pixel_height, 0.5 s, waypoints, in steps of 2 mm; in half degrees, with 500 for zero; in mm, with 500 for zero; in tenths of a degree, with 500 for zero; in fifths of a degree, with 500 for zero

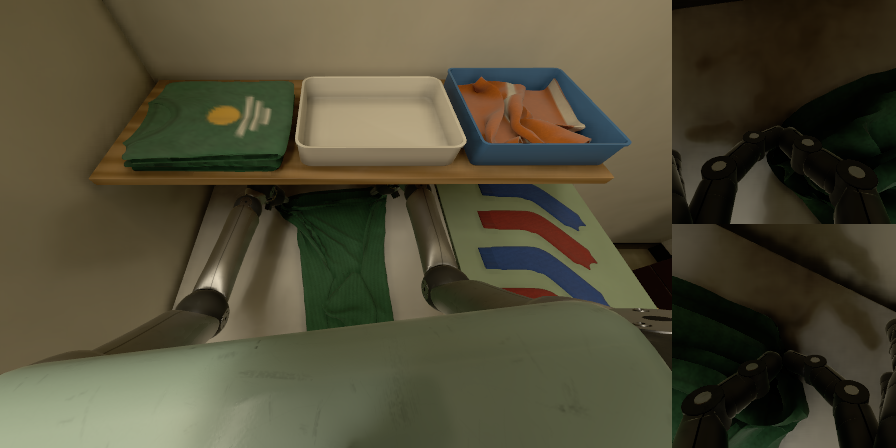R 169 730 597, -15 88 45, 87 -10 49, 0, tips 0 -11 145, 23 82 143, 0 6 147, -23 85 142. L -224 732 550, -3 88 47, 98 11 -15, 0, tips 0 4 144, 23 -89 139, 0 -6 148, -23 -90 139. Base. Head -6 59. Camera 1511, 0 86 52, 100 0 0

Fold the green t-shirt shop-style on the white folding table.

R378186399499504499500t500516492i500495502m500474485r500497501 L276196397500497500500t500475483i500509505m500544466r500502502 B500500500
